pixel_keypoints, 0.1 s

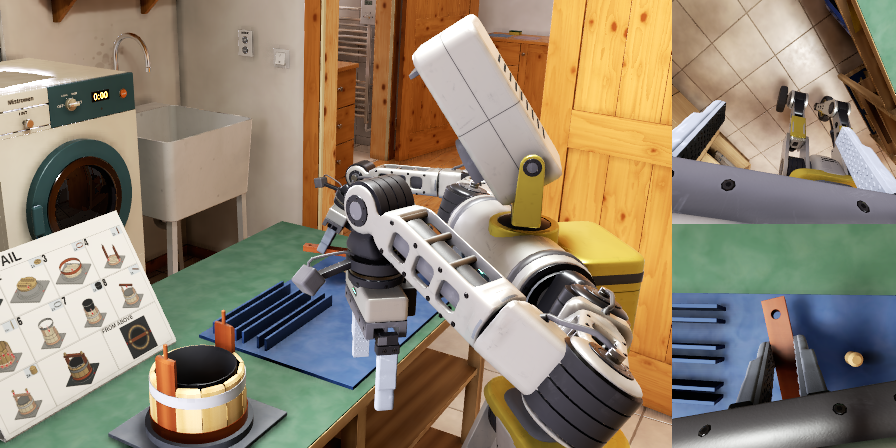R -28 53 1933, -42 80 44, 30 -33 90, 21. L 42 175 944, -2 94 34, -19 -34 92, 110. Base. Camera 1638, 2 -94 -34

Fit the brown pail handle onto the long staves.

R500473471476538472477534463 L539580500 B500500500
